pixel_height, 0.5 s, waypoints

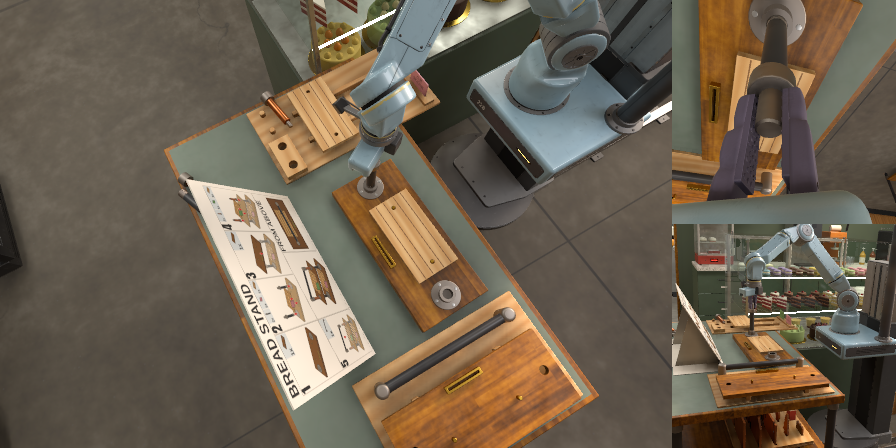R 46 681 374, -1 100 0, 50 0 87, 15. Base. Camera 853, -5 95 32, 100 5 0

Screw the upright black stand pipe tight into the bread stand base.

R376157172499622500485 B500500500
